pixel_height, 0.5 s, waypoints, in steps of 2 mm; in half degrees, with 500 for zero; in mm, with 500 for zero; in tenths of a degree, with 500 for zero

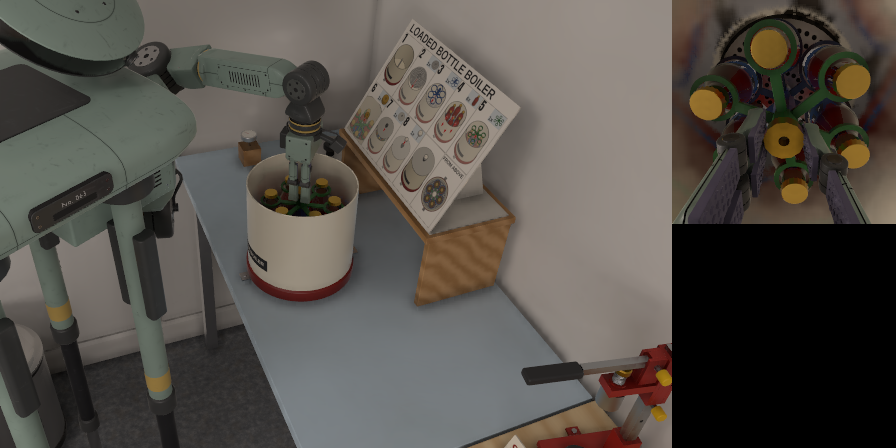R -19 856 1176, 0 100 0, 27 0 96, 29. Base. Camera 1810, 4 63 78, 100 -6 0

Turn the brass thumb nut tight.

R302187477500627500492 B500500500
